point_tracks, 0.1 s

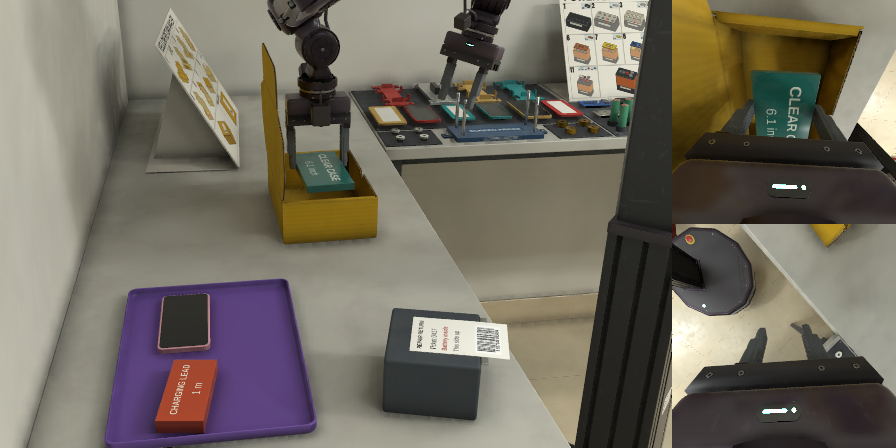R 240 -249 1595, -28 92 27, -84 -37 40, 49. L -33 -116 1457, 0 91 41, 99 -7 16, 82. Base. Camera 594, 0 -91 -42
0: (475.4, 38.2, 1.563)
1: (471.4, 103.0, 1.581)
2: (440.0, 92.2, 1.609)
10: (316.6, 94.4, 1.408)
11: (344.6, 157.4, 1.465)
12: (289.2, 160.6, 1.449)
base: (0.000, 0.000, 0.000)

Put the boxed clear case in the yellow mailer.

0: (475.3, 38.2, 1.563)
1: (471.3, 103.0, 1.582)
2: (439.9, 92.2, 1.609)
10: (315.6, 117.1, 1.424)
11: (339.5, 178.8, 1.480)
12: (292.3, 181.6, 1.467)
